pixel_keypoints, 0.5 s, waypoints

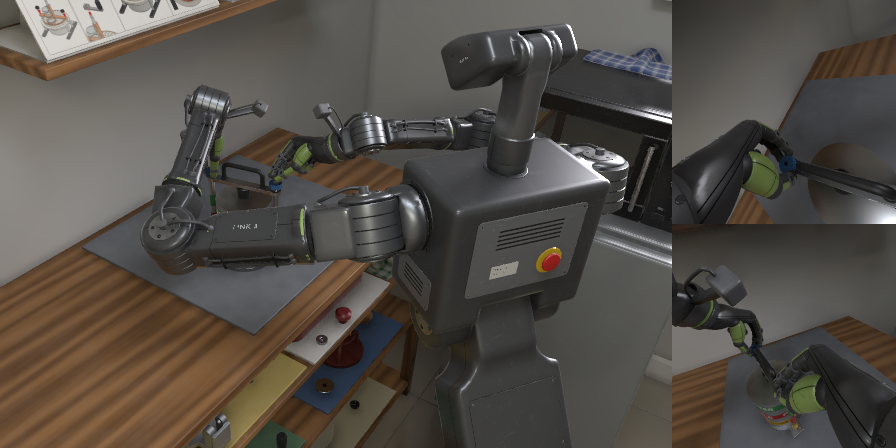R -122 -100 1386, -70 69 17, -35 -54 76, 0, tips 16 41 124, 24 50 125, 6 47 122, -10 42 61, -21 41 55. L -268 -118 1433, -5 82 56, 37 54 -76, 18, tips 15 -31 124, 24 -63 125, 6 -63 125, -10 -40 63, -21 -39 58. Base. Camera 933, 5 -83 -56

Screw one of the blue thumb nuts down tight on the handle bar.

R481370503443437501439428505t500503498i499498499m500502502r500500500l500500500 L371341501374420504375414497t502468486i497518494m500514494r500500496l501500496 B500500500
